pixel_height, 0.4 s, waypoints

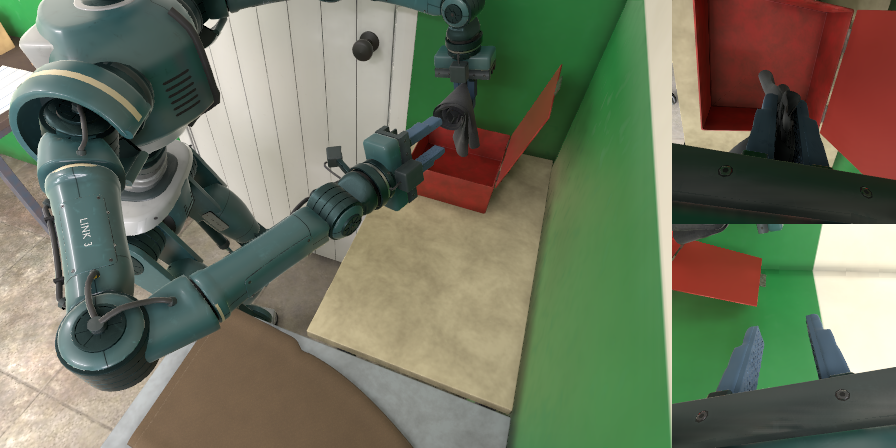R 136 421 538, 73 -3 68, -20 -97 17, 40. L 262 544 814, 21 98 -2, 86 -19 -47, 14. Base. Camera 752, -3 75 66, 100 4 0

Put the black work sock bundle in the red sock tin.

R433137331574496568500 L454124129506493505494 B500500500
